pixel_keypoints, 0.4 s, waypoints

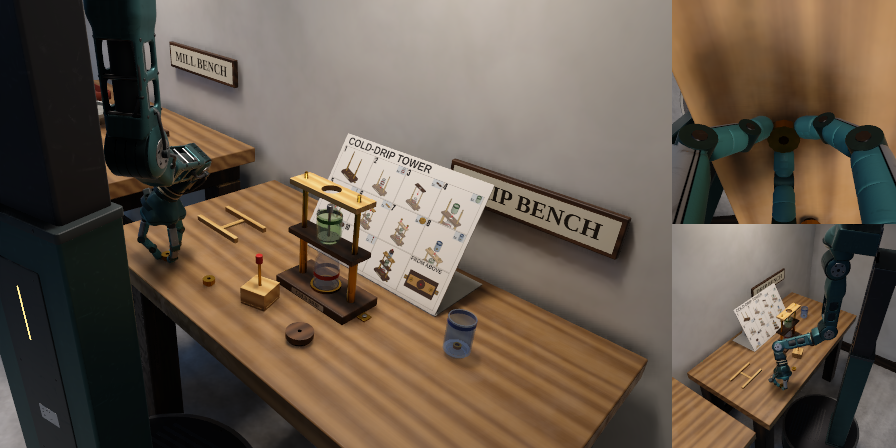R -398 70 1286, -6 89 45, 99 -1 15, 22, tips 0 -19 151, 17 10 151, -16 9 151. Base. Camera 687, 6 -89 -45

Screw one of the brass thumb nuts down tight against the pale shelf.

R332456493330526495342526492t500510495i485492492m514492492 B500500500
